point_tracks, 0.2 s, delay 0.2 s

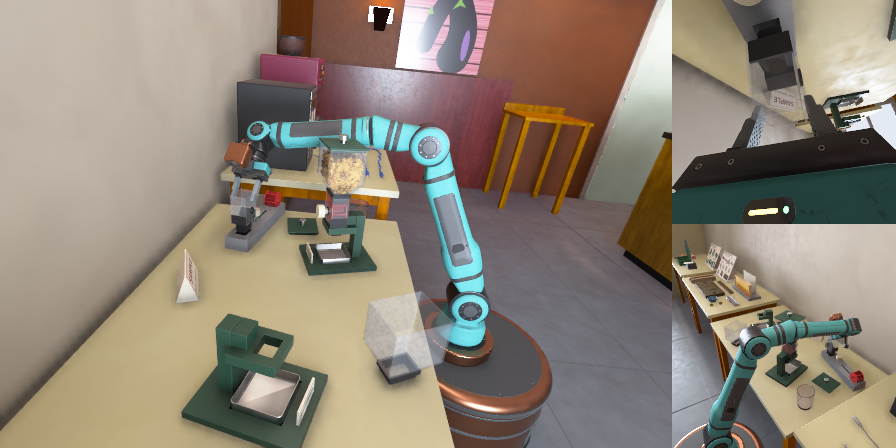R -296 -86 1155, -21 94 -29, 97 16 -16, 55. Camera 600, 9 -90 -42
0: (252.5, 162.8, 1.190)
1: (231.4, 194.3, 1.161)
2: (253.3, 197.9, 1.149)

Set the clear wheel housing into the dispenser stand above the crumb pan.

0: (264.3, 140.9, 1.114)
1: (243.4, 174.2, 1.085)
2: (263.6, 177.4, 1.074)
